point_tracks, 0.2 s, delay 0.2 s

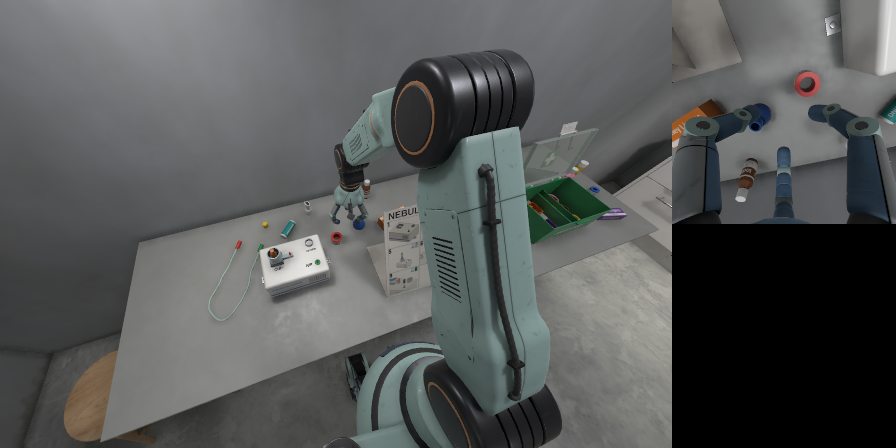R 41 -28 776, 0 57 82, -88 -39 28, 63, tips 0 -39 147, 34 20 147, -34 19 146. Base. Camera 730, 0 -57 -82
0: (348.3, 190.9, 0.677)
1: (357.6, 219.6, 0.764)
2: (336.2, 210.4, 0.787)
3: (0.000, -0.039, 0.147)
4: (0.034, 0.020, 0.147)
5: (-0.034, 0.019, 0.146)
base: (0.000, 0.000, 0.000)

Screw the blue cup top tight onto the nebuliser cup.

0: (361.7, 191.2, 0.725)
1: (369.1, 218.0, 0.811)
2: (348.8, 209.5, 0.835)
4: (0.035, 0.020, 0.146)
5: (-0.035, 0.020, 0.146)
